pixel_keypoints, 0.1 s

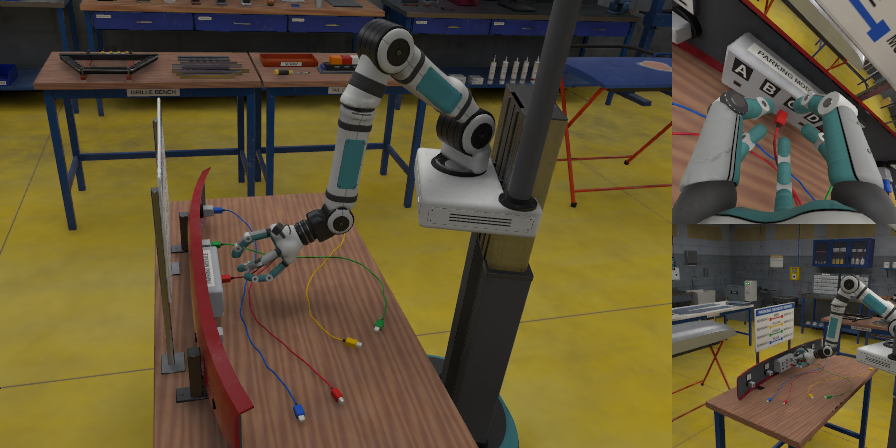R -222 94 1403, -90 44 -1, -14 -24 96, 47, tips 0 -32 147, 30 -10 146, 18 25 146, -18 26 146, -30 -10 147. Base. Camera 910, 7 -87 -50

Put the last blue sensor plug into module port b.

R455513484414562478411547483t500499500i501499500m501501500r499502500l498499500 B500500500
